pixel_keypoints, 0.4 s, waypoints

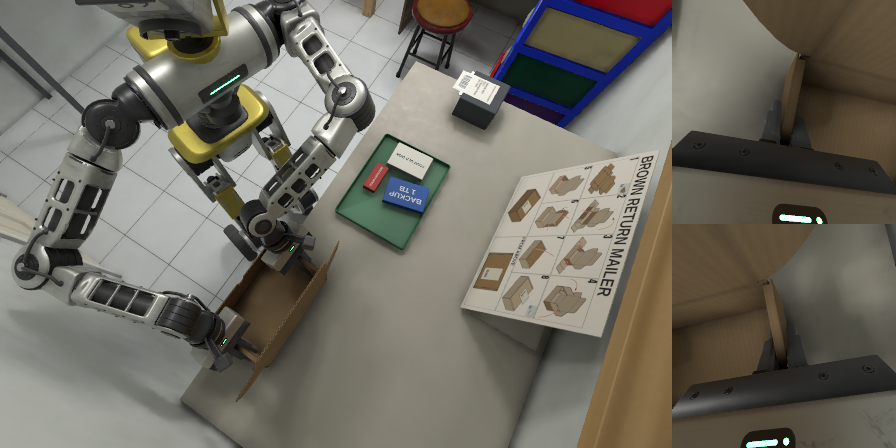R -193 287 757, 42 57 70, -55 78 -30, 9. L -68 107 826, 42 57 71, -55 78 -30, 9. Base. Camera 1702, 1 -35 -94

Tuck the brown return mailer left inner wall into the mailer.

R409621515439657504432666510 L495521492509572488516564483 B500500500
